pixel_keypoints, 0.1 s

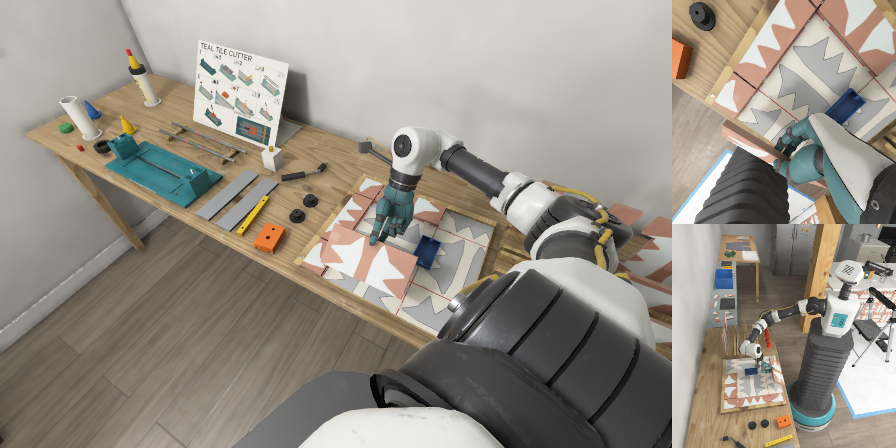R 86 38 696, -42 90 -9, 25 22 94, 5, tips 15 36 124, 24 56 125, 6 56 125, -10 43 56, -22 41 51. Base. Head -40 50. Camera 706, 0 -64 -77

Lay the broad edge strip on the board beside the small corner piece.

R558456508536525512538527502t502520492i497490496m500492497r500500500l501499501 B500500500
